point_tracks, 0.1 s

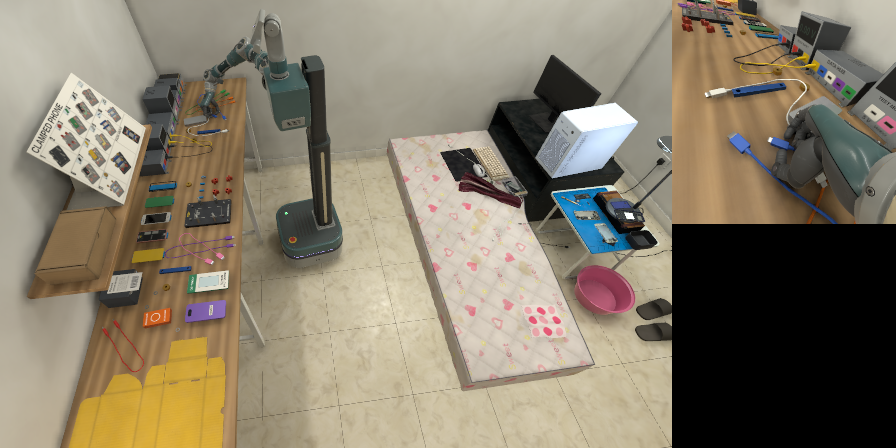R -707 -623 2113, 28 79 54, -61 59 -53, 9, tips 18 30 106, 18 65 108, 6 44 75, -10 40 66, -22 39 60. Base. Camera 1305, -1 -60 -80
0: (203.6, 95.9, 2.047)
1: (215.5, 115.0, 2.120)
2: (211.5, 117.2, 2.105)
3: (0.018, 0.030, 0.106)
4: (0.018, 0.065, 0.108)
5: (0.006, 0.044, 0.075)
6: (-0.010, 0.040, 0.066)
7: (-0.022, 0.039, 0.060)
base: (0.000, 0.000, 0.000)

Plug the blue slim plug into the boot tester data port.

0: (203.8, 96.4, 2.049)
1: (215.4, 115.7, 2.121)
2: (212.1, 117.5, 2.108)
3: (0.017, 0.033, 0.107)
4: (0.018, 0.060, 0.108)
7: (-0.021, 0.040, 0.059)
base: (0.000, 0.000, 0.001)
